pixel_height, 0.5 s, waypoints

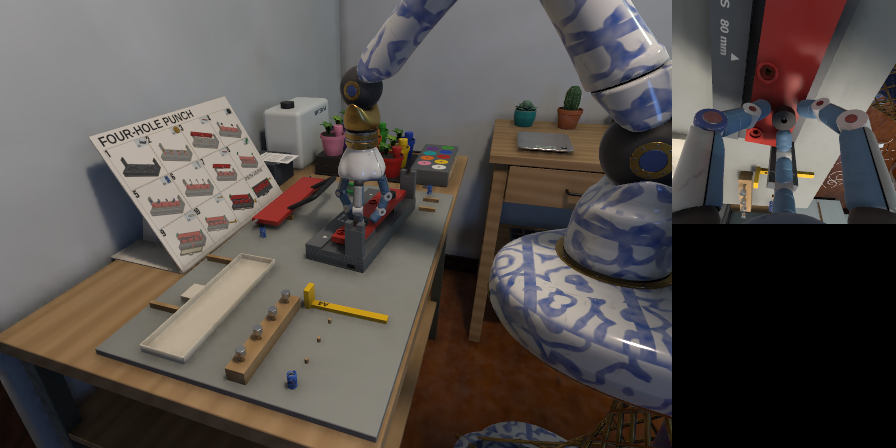R 43 368 751, 1 100 0, 75 -1 -66, 32, tips 0 -24 146, 21 12 147, -21 12 147. Base. Camera 453, -1 45 89, 100 3 0

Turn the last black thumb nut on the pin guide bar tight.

R361217086500500500474t500512497i487492496m513492496 B500500500
